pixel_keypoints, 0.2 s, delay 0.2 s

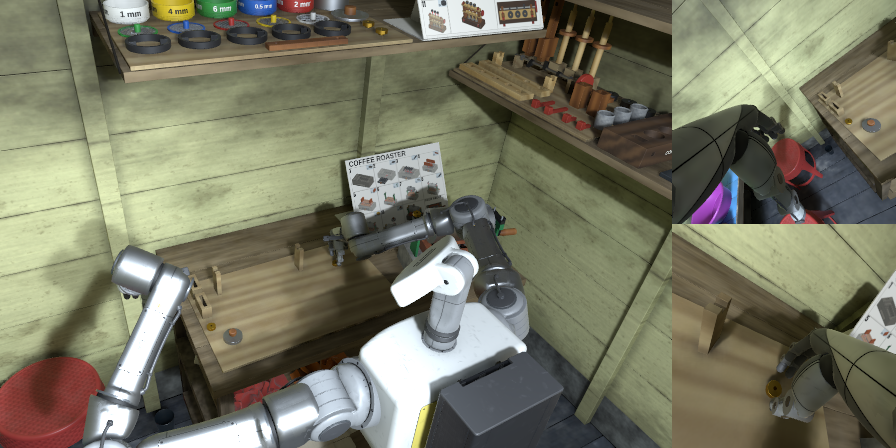R 2 112 1848, -7 81 58, -24 -57 78, 39, tips 14 23 134, 26 78 135, 7 78 136, -11 43 71. L -424 190 1211, -7 82 58, 49 53 -69, 104, tips 9 10 133, 25 -112 135, 7 -113 135, -11 -113 131. Base. Camera 1202, 7 -81 -58

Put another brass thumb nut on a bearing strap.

R502512507502563504496544508t500499500i500500500m500500500r500500500 L303564500317653500304600500 B500500500
